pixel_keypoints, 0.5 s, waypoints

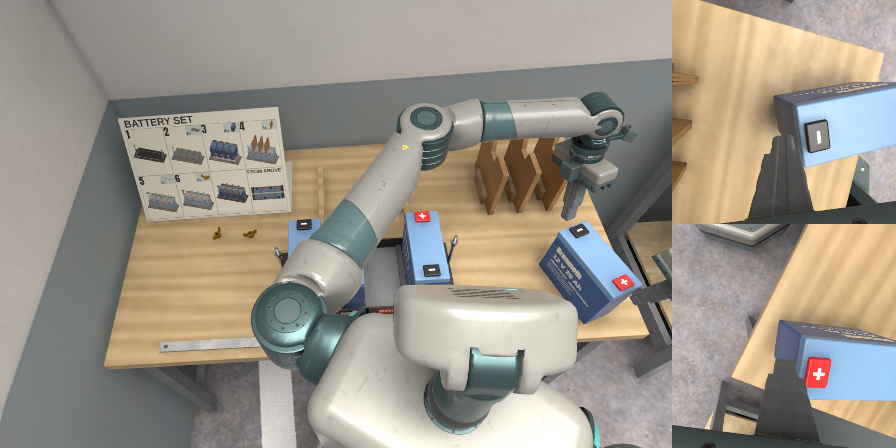R 621 151 930, -3 36 93, -38 -87 33, 0. L 536 -24 1048, 14 71 69, 35 62 -70, 0. Base. Camera 1072, -6 -55 -84

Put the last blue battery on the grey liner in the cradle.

R830585533792608532786595530 L744444511737509506731501507 B500500500
